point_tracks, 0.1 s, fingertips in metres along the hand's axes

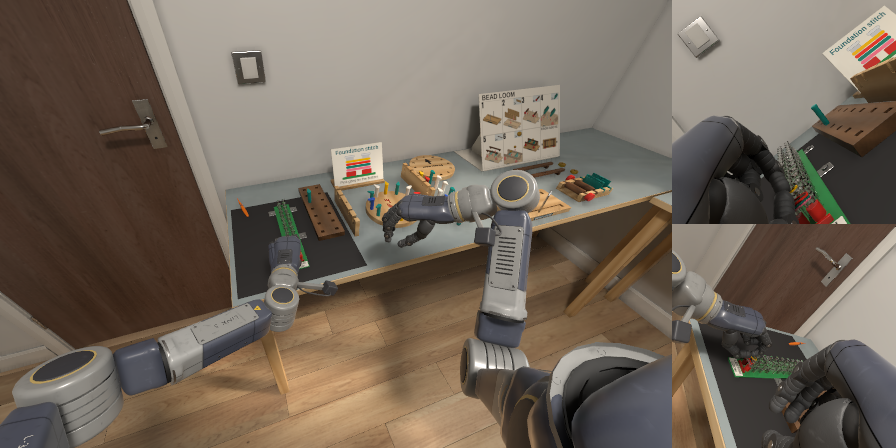R 132 33 614, -32 63 71, -87 -49 4, 14, tips 15 32 124, 21 62 126, 3 62 125, -13 62 122, -27 64 110. L -112 77 768, -5 12 99, 6 99 -12, 0, tips 18 -40 106, 19 -51 107, 6 -45 63, -10 -43 56, -22 -42 51. Base. Camera 597, 0 -76 -65
0: (425.4, 200.4, 0.529)
1: (402.1, 241.8, 0.613)
2: (388.3, 234.1, 0.614)
3 thumb: (0.015, 0.032, 0.124)
4 index: (0.021, 0.062, 0.126)
5 middle: (0.003, 0.062, 0.125)
6 ring: (-0.013, 0.062, 0.122)
7 little: (-0.027, 0.064, 0.110)
10: (289.5, 249.7, 0.649)
11: (294.4, 254.6, 0.767)
12: (294.1, 247.3, 0.769)
13 thumb: (0.018, -0.040, 0.106)
14 index: (0.019, -0.051, 0.107)
15 middle: (0.006, -0.045, 0.063)
16 ring: (-0.010, -0.043, 0.056)
17 little: (-0.022, -0.042, 0.051)
base: (0.000, 0.000, 0.000)

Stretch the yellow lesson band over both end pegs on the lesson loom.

0: (425.5, 200.3, 0.529)
1: (402.3, 241.7, 0.613)
2: (388.5, 234.1, 0.614)
3 thumb: (0.015, 0.033, 0.124)
4 index: (0.021, 0.061, 0.126)
5 middle: (0.003, 0.061, 0.125)
7 little: (-0.027, 0.063, 0.109)
10: (284.7, 248.1, 0.648)
11: (291.3, 255.1, 0.765)
12: (290.7, 247.8, 0.768)
13 thumb: (0.018, -0.046, 0.103)
14 index: (0.020, -0.045, 0.104)
16 ring: (-0.011, -0.043, 0.056)
